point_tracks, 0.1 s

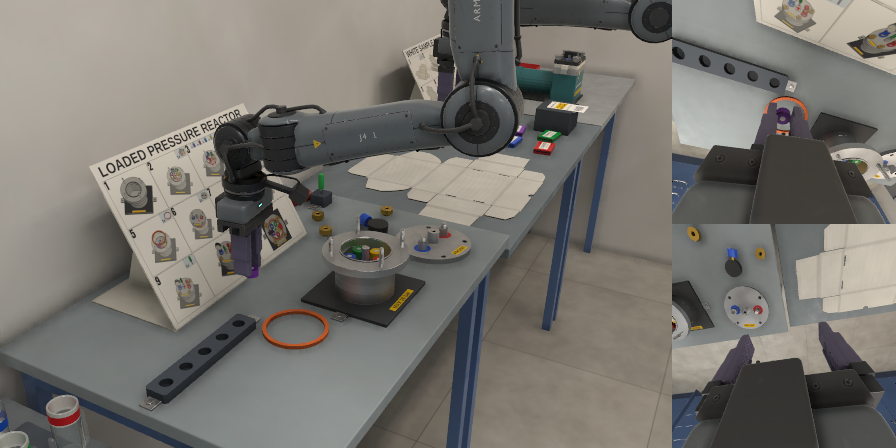R 242 -264 1514, -1 90 43, 47 -38 80, 94. L -143 64 1188, -2 90 43, 37 -39 84, 21. Base. Camera 1510, 1 -90 -43
0: (457.2, 36.0, 1.463)
1: (442.8, 101.7, 1.468)
2: (461.6, 88.6, 1.560)
10: (244.1, 194.2, 1.137)
11: (252.4, 257.0, 1.206)
12: (240.3, 268.1, 1.171)
base: (0.000, 0.000, 0.000)

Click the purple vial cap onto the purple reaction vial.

0: (457.0, 36.0, 1.462)
1: (442.6, 101.6, 1.468)
2: (461.4, 88.6, 1.560)
10: (277.9, 178.4, 1.152)
11: (287.2, 242.9, 1.215)
12: (271.3, 249.9, 1.192)
